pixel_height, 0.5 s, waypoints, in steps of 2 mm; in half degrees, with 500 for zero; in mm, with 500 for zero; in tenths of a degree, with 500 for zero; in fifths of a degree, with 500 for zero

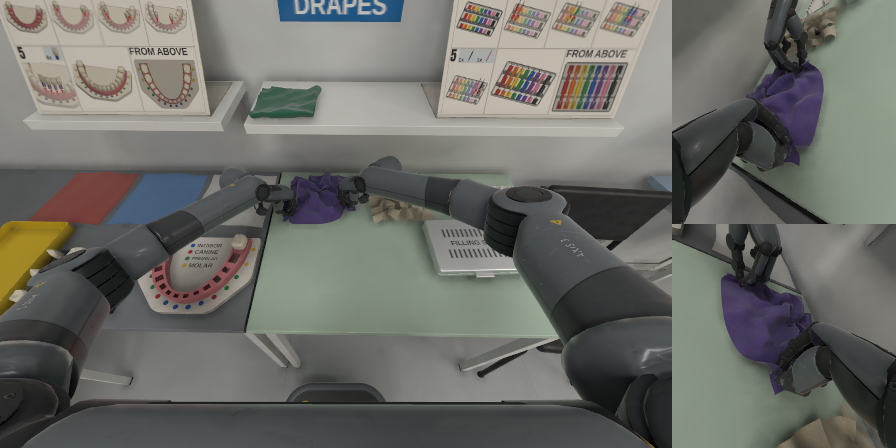R 42 626 574, 0 100 1, -76 -1 65, 0, tips 17 40 122, 24 56 124, 6 55 123, -14 43 56. L -161 627 535, 3 100 1, -73 3 -68, 0, tips 18 -45 120, 24 -56 123, 6 -54 122, -14 -43 57. Base. Head 0 52. Camera 1422, 0 79 62, 100 0 0

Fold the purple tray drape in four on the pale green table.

R347205399500500500500t501510497i500495498m500496498r500500500 L287213399500499500500t501494498i500504499m500504499r500500501 B500500500
